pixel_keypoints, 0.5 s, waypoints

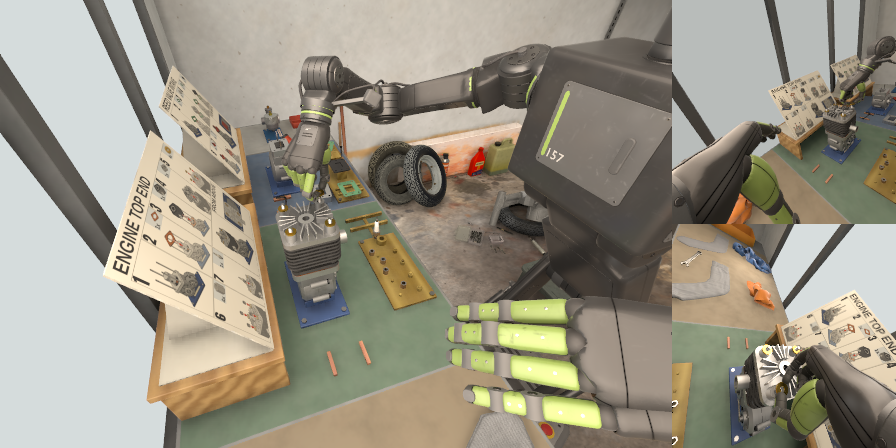R -37 -59 635, 6 75 66, -37 63 -68, 7, tips 19 31 107, 18 61 109, 7 45 63, -10 43 56, -22 42 51. L 175 101 277, -15 35 92, 97 23 7, 96, tips 8 30 114, 22 -117 119, 4 -118 124, -14 -119 117, -38 -123 85. Base. Camera 623, -4 -76 -65

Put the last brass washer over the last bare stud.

R475380510484457505479465513t498508495i501490494m500499500r500500500l500500500 L857664500t500500500i500500500r500500500l500499500
